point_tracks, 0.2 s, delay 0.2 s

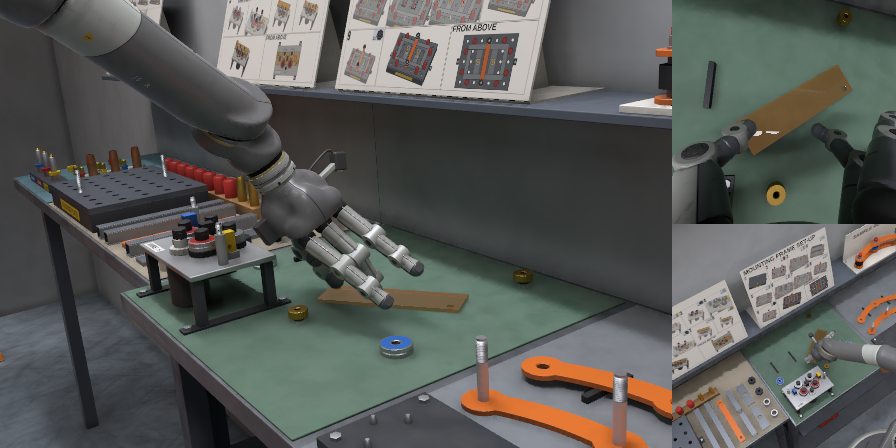R 21 76 1024, 55 75 37, 52 4 -85, 75, tips 0 -50 176, 30 122 159, 0 48 178, -30 124 157. Base. Camera 388, -9 -96 -27
0: (301.1, 212.4, 0.979)
1: (332.2, 274.7, 1.064)
2: (369.2, 282.0, 0.983)
3: (0.000, -0.050, 0.176)
4: (0.030, 0.122, 0.159)
5: (0.000, 0.048, 0.178)
6: (-0.030, 0.124, 0.157)
base: (0.000, 0.000, 0.000)

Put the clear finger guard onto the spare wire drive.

0: (301.2, 209.3, 0.978)
1: (333.5, 272.4, 1.060)
2: (367.4, 278.9, 0.985)
3: (0.000, -0.045, 0.171)
4: (0.030, 0.124, 0.157)
5: (0.000, 0.040, 0.168)
